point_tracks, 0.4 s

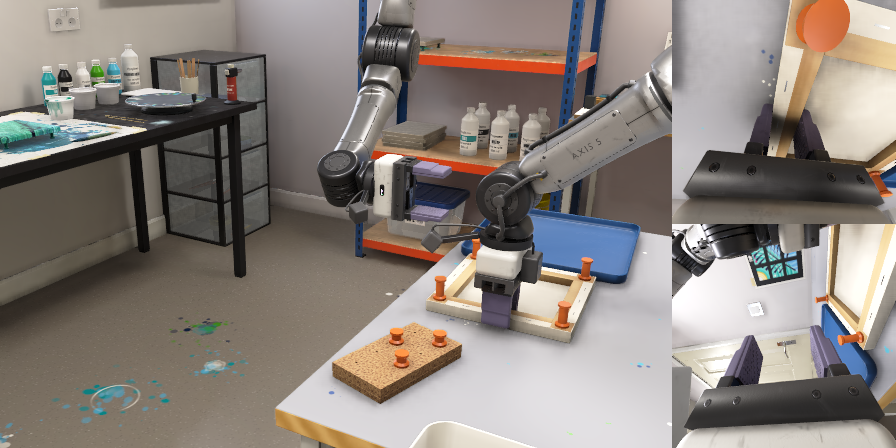R 163 -48 1103, 88 16 -44, -1 94 34, 60. L 228 122 975, 0 94 34, 47 -30 83, 28. Base. Camera 462, 0 -94 -34
0: (369.4, 182.0, 1.155)
1: (439.7, 168.1, 1.089)
2: (436.8, 216.6, 1.116)
10: (505.8, 229.6, 0.934)
11: (503.4, 303.6, 0.995)
12: (493.9, 317.5, 0.955)
base: (0.000, 0.000, 0.000)

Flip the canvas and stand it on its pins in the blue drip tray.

10: (507.0, 219.4, 0.930)
11: (504.1, 295.0, 0.988)
12: (495.5, 307.2, 0.952)
